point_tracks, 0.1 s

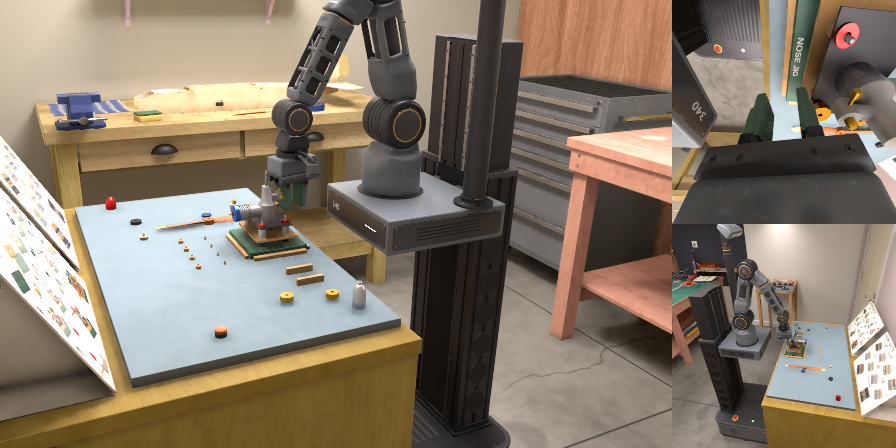R -99 -51 1450, -3 94 34, -76 21 -62, 31. Base. Camera 550, 2 -94 -34
0: (290.9, 147.3, 1.409)
1: (299.8, 197.9, 1.466)
2: (281.5, 202.1, 1.434)
base: (0.000, 0.000, 0.000)

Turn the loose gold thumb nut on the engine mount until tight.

0: (282.4, 144.3, 1.433)
1: (291.5, 194.3, 1.490)
2: (273.4, 198.3, 1.458)
base: (0.000, 0.000, -0.001)
